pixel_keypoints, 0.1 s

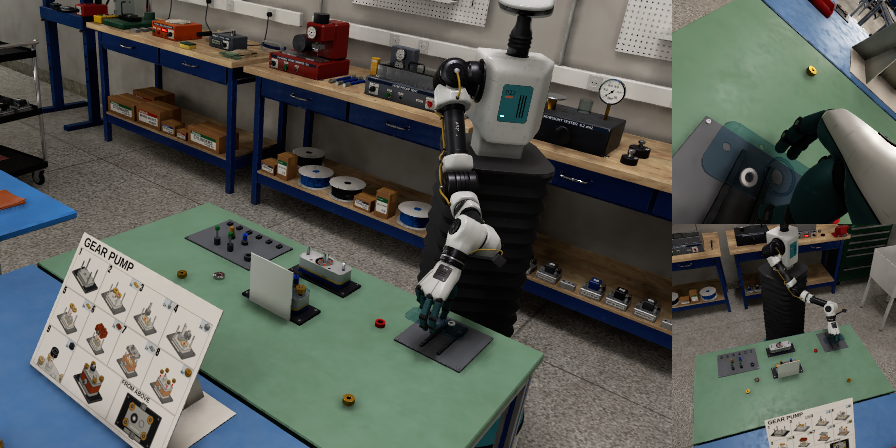R 239 231 1523, -9 90 42, -62 28 -73, 53, tips 15 12 124, 24 79 125, 7 81 125, -9 40 59, -21 40 53. Base. Camera 905, 9 -90 -43

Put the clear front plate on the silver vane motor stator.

R610556488607615485595629492t502517498i499488499m500495499r500500499l500500499 B500500500
